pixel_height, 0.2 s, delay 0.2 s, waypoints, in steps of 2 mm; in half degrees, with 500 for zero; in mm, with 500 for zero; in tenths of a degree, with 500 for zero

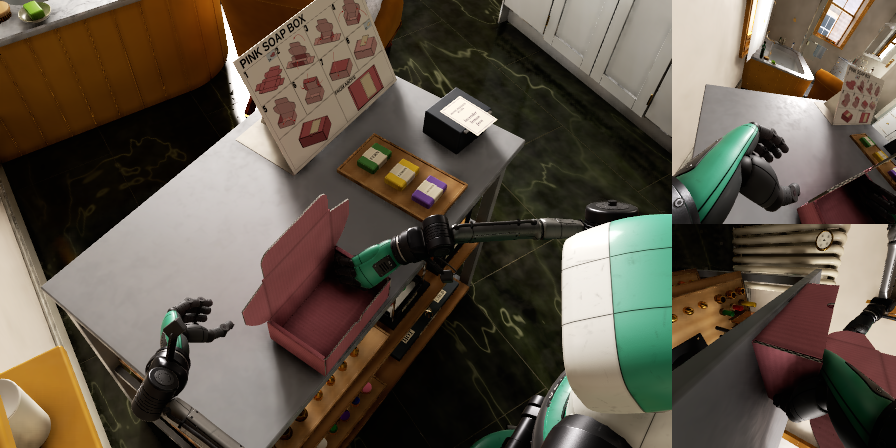R 13 1137 725, -59 60 55, -61 12 -78, 3, tips 15 35 124, 24 54 125, 3 53 124, -13 52 121, -27 52 109. L -225 1028 554, 63 54 56, 71 -13 -69, 46, tips 15 -16 124, 21 -78 125, 4 -78 126, -12 -78 122, -27 -80 109. Base. Camera 1904, -1 81 59, 100 1 0

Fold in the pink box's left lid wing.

R347270377500500498497t505538481i495482491m501492496r501496498l500500500 L212313437500498502499t500500500m500501500r500500500l499500500 B500500500
